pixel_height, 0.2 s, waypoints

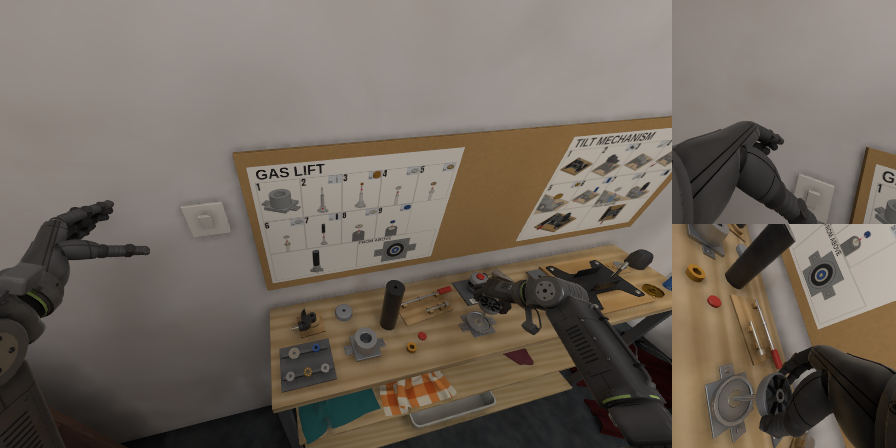R 428 612 431, 23 95 21, -67 0 74, 47, tips 14 8 105, 20 68 105, 5 68 105, -9 35 47, -18 35 43. L -323 242 304, 44 36 82, 72 41 -56, 81, tips 13 10 103, 18 -89 104, 3 -89 105, -11 -90 102, -24 -88 86. Base. Camera 717, 0 61 79, 100 0 0

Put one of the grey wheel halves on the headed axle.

R487305093500500500485t502525496i499487498m500488498r500501500l500500500 L122227475500500500500 B500500500
